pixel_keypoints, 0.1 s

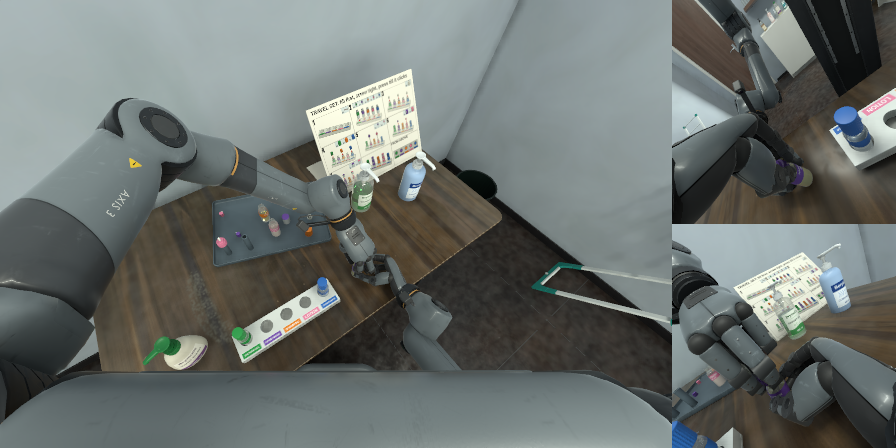R 70 123 740, -88 2 47, 26 -81 52, 21, tips 17 26 124, 25 64 126, 6 63 125, -14 43 57. L 52 107 706, 7 52 85, -64 -63 44, 11, tips 19 -35 122, 24 -57 125, 6 -68 125, -13 -42 61. Base. Head 0 57. Camera 727, 0 -55 -84

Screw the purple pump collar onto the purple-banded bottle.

R566568501522570505524558495t504537485i498477491m500481491r500500500 L518526502512546511526569493t498517501i501484500m500492500r500502506
